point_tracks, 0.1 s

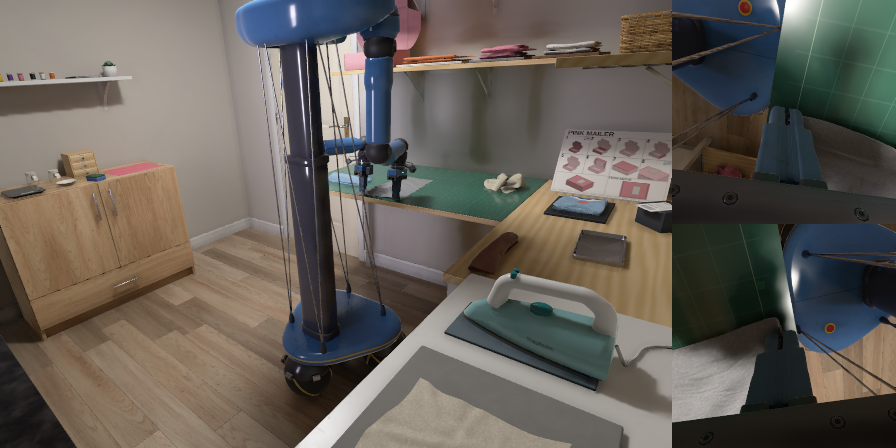R 279 -135 1849, -3 96 26, -65 18 -74, 2. L 133 -172 1968, -3 97 26, 65 -18 74, 2. Base. Camera 1380, -6 -93 -36
0: (396.8, 168.3, 1.817)
1: (396.1, 193.8, 1.857)
2: (393.6, 194.3, 1.841)
10: (363.0, 164.1, 1.937)
11: (363.1, 188.1, 1.976)
12: (360.5, 188.6, 1.960)
base: (0.000, 0.000, 0.000)

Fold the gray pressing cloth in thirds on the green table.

0: (396.8, 168.2, 1.818)
1: (396.3, 193.7, 1.858)
2: (393.4, 194.4, 1.839)
10: (362.9, 164.3, 1.936)
11: (363.4, 188.3, 1.978)
12: (360.5, 188.9, 1.960)
